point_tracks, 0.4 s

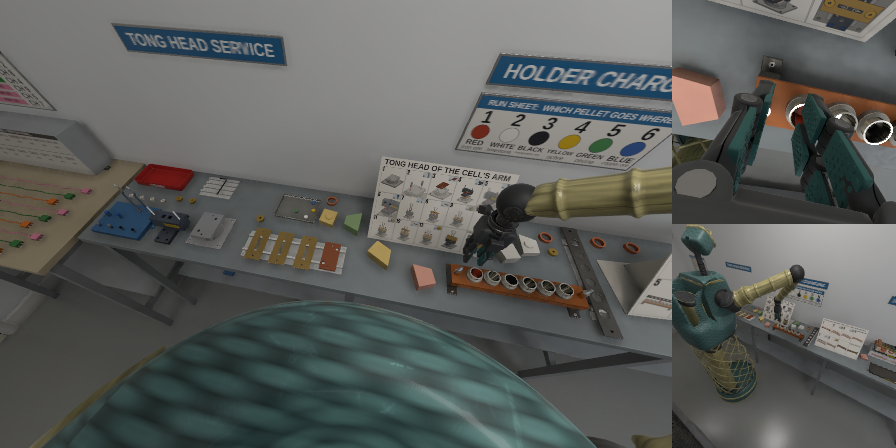R 414 91 737, 2 60 80, 96 21 -18, 28. Base. Camera 1637, 0 -59 -81
0: (493.4, 230.3, 0.640)
1: (464.9, 251.5, 0.741)
2: (482.1, 255.2, 0.732)
base: (0.000, 0.000, 0.000)

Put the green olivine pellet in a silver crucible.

0: (459.8, 216.0, 0.657)
1: (436.4, 238.6, 0.758)
2: (452.8, 242.1, 0.749)
base: (0.000, 0.000, -0.001)
